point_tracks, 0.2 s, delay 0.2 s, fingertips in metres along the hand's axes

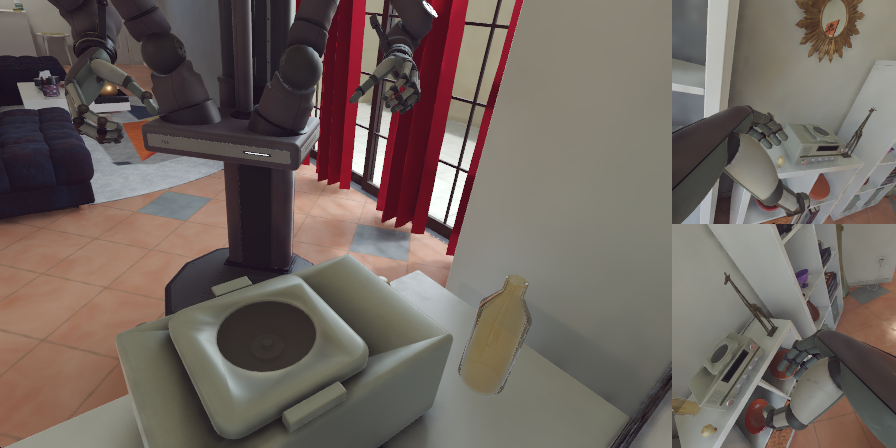R -332 -175 637, 75 66 -1, -54 61 -59, 54, tips 15 7 140, 21 76 141, 4 76 141, -12 77 136, -27 80 121. L 71 -254 780, -63 73 -28, -61 -24 75, 81, tips 15 6 140, 21 -90 141, 4 -90 141, -12 -91 136, -28 -94 121. Camera 447, 8 -87 -48
0: (77.5, 68.3, 0.638)
1: (150.5, 106.7, 0.659)
2: (112.6, 126.6, 0.616)
3 thumb: (0.015, 0.007, 0.140)
4 index: (0.021, 0.076, 0.141)
5 middle: (0.004, 0.076, 0.141)
6 ring: (-0.012, 0.077, 0.136)
7 little: (-0.027, 0.080, 0.121)
10: (404.9, 60.1, 0.813)
11: (354.0, 96.7, 0.818)
12: (388.5, 96.4, 0.742)
13 thumb: (0.015, 0.006, 0.140)
14 index: (0.021, -0.090, 0.141)
15 middle: (0.004, -0.090, 0.141)
16 ring: (-0.012, -0.091, 0.136)
17 little: (-0.028, -0.094, 0.121)

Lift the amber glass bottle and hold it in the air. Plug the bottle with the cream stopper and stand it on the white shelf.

0: (131.5, 70.4, 0.630)
1: (192.6, 127.5, 0.664)
2: (152.5, 141.1, 0.616)
4 index: (0.021, 0.077, 0.141)
5 middle: (0.004, 0.077, 0.141)
10: (408.4, 59.3, 0.736)
11: (363.8, 114.8, 0.766)
12: (400.8, 114.2, 0.686)
13 thumb: (0.015, 0.007, 0.140)
14 index: (0.021, -0.091, 0.141)
15 middle: (0.004, -0.089, 0.141)
